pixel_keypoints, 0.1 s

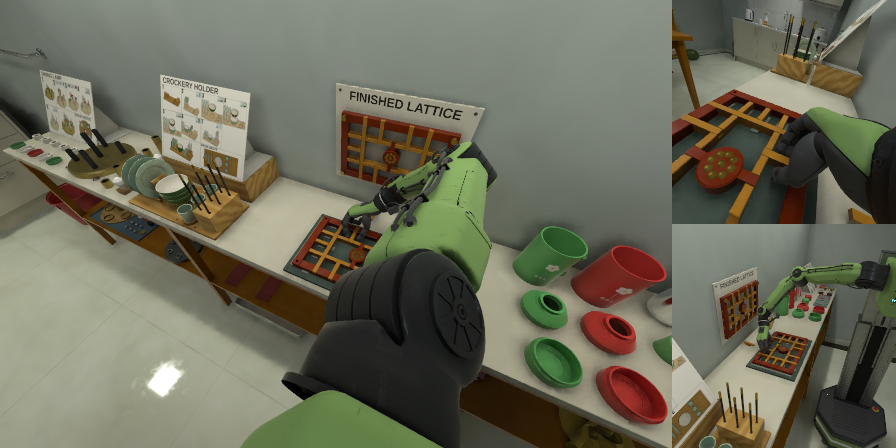R 61 37 844, -17 85 50, -92 -32 23, 23, tips 15 27 125, 24 66 125, 6 66 125, -10 40 66. Base. Head -65 48. Camera 684, 0 -67 -74

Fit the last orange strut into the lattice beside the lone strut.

R525461482t500500500i500500500m500500500r500500500 B500500500 E501500
